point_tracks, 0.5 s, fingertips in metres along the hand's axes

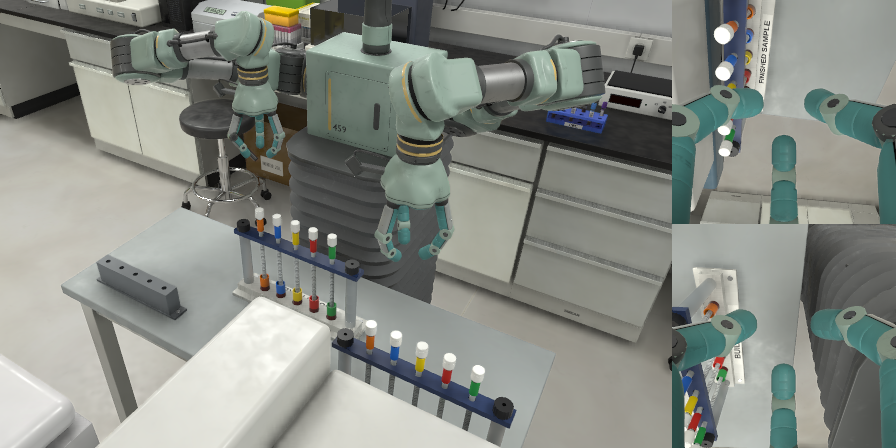R -165 -163 1202, -1 82 57, 85 -30 44, 41, tips 0 -29 146, 25 14 146, -24 14 147. L 106 32 820, -1 82 57, -13 -57 81, 32, tips 0 24 147, 21 -12 147, -21 -12 147. Base. Camera 831, 1 -82 -57
0: (253.7, 93.9, 1.133)
1: (244.9, 150.6, 1.188)
2: (270.6, 143.9, 1.215)
3 thumb: (0.000, -0.029, 0.146)
4 index: (0.025, 0.014, 0.146)
5 middle: (-0.024, 0.014, 0.147)
10: (415.2, 173.3, 0.751)
11: (403.3, 234.5, 0.841)
12: (411.7, 255.7, 0.799)
13 thumb: (0.000, 0.024, 0.147)
14 index: (0.021, -0.012, 0.147)
15 middle: (-0.021, -0.012, 0.147)
base: (0.000, 0.000, 0.000)

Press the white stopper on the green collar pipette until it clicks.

done
